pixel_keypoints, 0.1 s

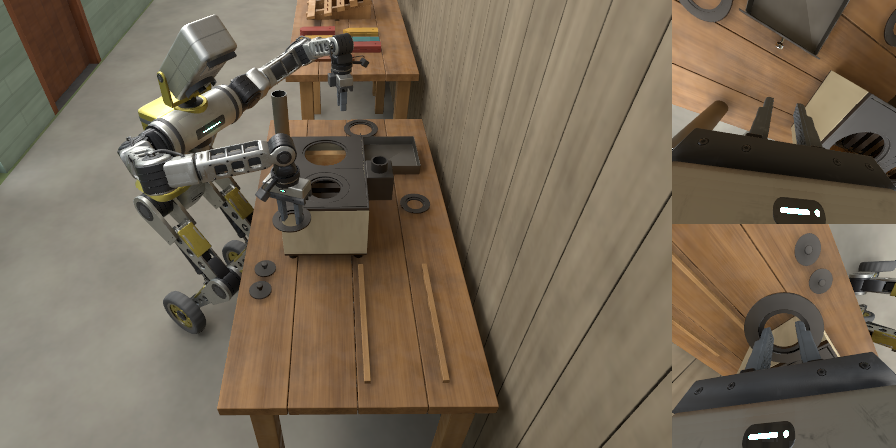R -116 -17 1242, 4 74 67, -92 -23 31, 32. L 20 -411 1635, 1 74 67, 25 65 -72, 30. Base. Camera 1065, -1 -73 -68

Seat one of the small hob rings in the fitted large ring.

R461406518476465516456459518 L505271500507326500503316500 B500500500
